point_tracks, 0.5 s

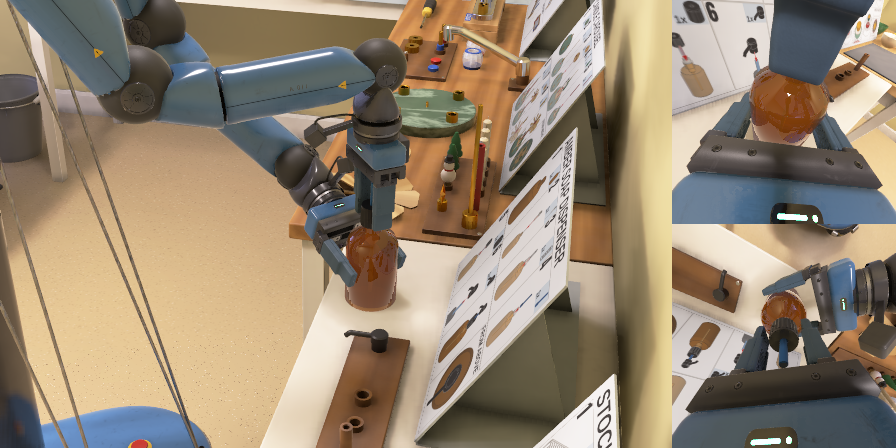R 54 -17 1370, -1 86 51, -40 -47 79, 47. L 56 63 1412, 53 69 -49, -83 28 -49, 80. Base. Camera 831, 1 -86 -51
0: (375.1, 136.1, 1.309)
1: (382.5, 222.0, 1.344)
2: (362.6, 200.8, 1.396)
10: (330.6, 210.2, 1.471)
11: (345.3, 275.4, 1.387)
12: (399.3, 255.3, 1.436)
base: (0.000, 0.000, 0.000)

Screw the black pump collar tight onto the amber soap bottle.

0: (374.6, 135.6, 1.309)
1: (393.1, 216.4, 1.357)
2: (351.2, 205.8, 1.383)
10: (330.6, 210.2, 1.470)
11: (348.1, 274.5, 1.389)
12: (396.7, 256.4, 1.434)
